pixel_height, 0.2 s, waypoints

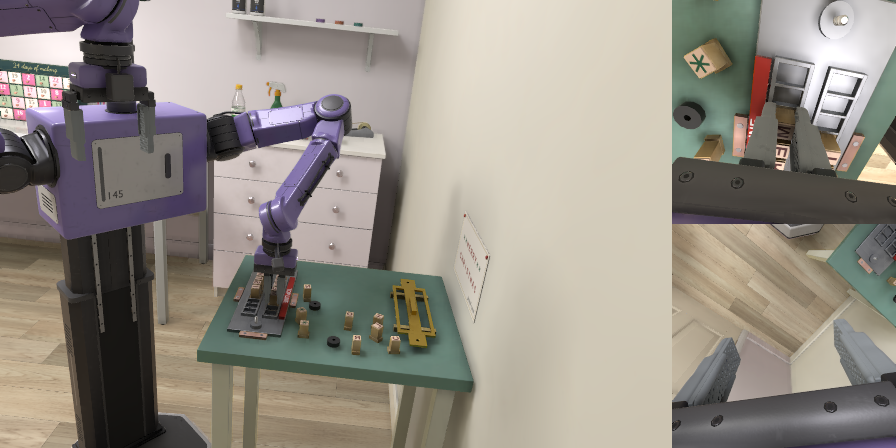R -321 214 758, 0 100 0, 70 0 71, 94. L -89 628 1051, 0 100 0, -100 0 5, 18. Base. Camera 666, 4 38 93, 100 -10 0

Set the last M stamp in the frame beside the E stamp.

R113146452 L273296038500500500482 B500500500
